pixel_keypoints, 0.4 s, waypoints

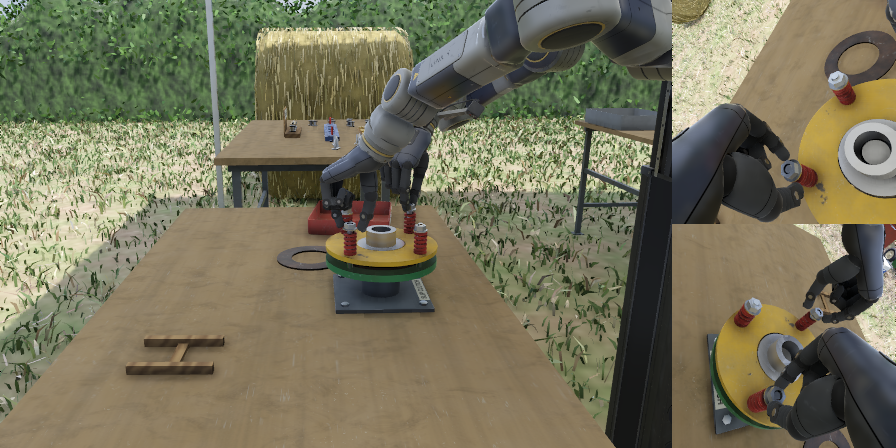R 137 -40 1086, 1 96 28, -58 23 -78, 4, tips 14 33 124, 16 59 125, 6 44 64, -10 42 58, -22 41 52. L 25 -4 968, 1 96 28, 84 14 -53, 15, tips 15 -26 124, 15 -68 125, 7 -44 74, -10 -40 66, -22 -40 59. Base. Camera 424, -1 -96 -28

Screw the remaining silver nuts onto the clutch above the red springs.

R574372499577466493567468506t504518494i502484494m500501499r500501498l500500500 L513388499525493511501495488t500500500i500500499m500500500l500500500 B500500500
